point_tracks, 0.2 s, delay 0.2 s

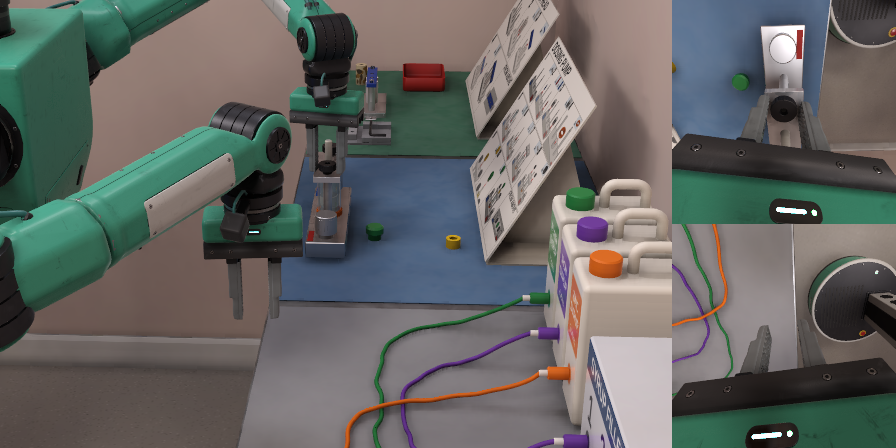R -93 96 1294, 1 91 41, -100 3 -4, 31. L -14 -97 1790, 0 92 40, -97 -10 23, 34. Base. Camera 760, 0 -92 -40
0: (251.4, 211.2, 1.245)
1: (276.9, 304.7, 1.295)
2: (233.5, 306.0, 1.293)
10: (325.9, 91.7, 1.742)
11: (310.4, 161.7, 1.797)
12: (342.5, 164.6, 1.784)
base: (0.000, 0.000, 0.000)

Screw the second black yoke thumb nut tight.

0: (251.6, 211.2, 1.245)
1: (277.2, 304.7, 1.295)
2: (233.7, 305.9, 1.293)
10: (326.1, 91.4, 1.743)
11: (316.0, 163.7, 1.788)
12: (337.2, 162.2, 1.794)
